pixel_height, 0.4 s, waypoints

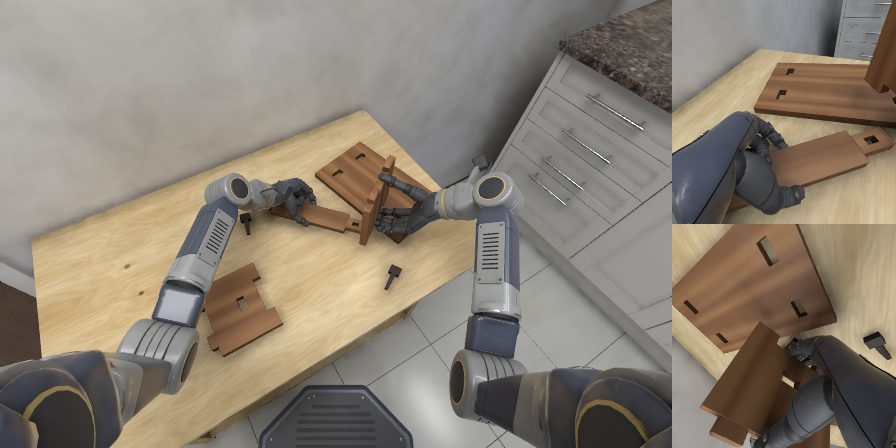R 98 564 435, -91 4 40, 3 100 -2, 96, tips 15 -15 122, 21 109 123, 4 108 125, -12 108 121, -28 103 103. L -68 672 471, 48 87 -13, -26 0 -96, 30, tips 15 -14 124, 17 -74 125, 6 -44 68, -10 -40 60, -21 -40 55. Base. Head 0 57. Camera 689, 0 84 54, 100 0 0

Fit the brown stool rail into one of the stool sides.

R380196125500500500497t498534504i499470505m500487502r501492502 L305190074500511499485t504462489i503536487m500500496r500499497l500499497
